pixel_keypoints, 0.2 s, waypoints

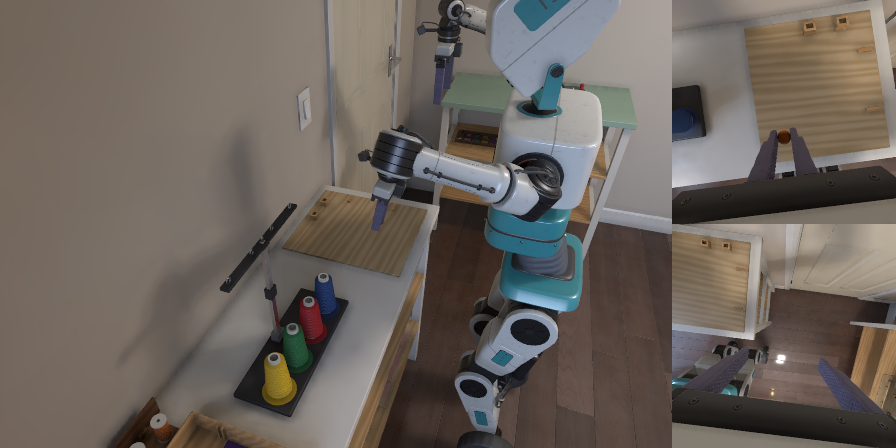R 350 -432 1550, 3 80 60, 39 -56 73, 128. L 121 -3 1367, -13 74 66, 37 -58 73, 23. Base. Camera 947, -3 -80 -60

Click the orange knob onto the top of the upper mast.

R608248500599315500609291500 L540443464534492460531497472 B500500500
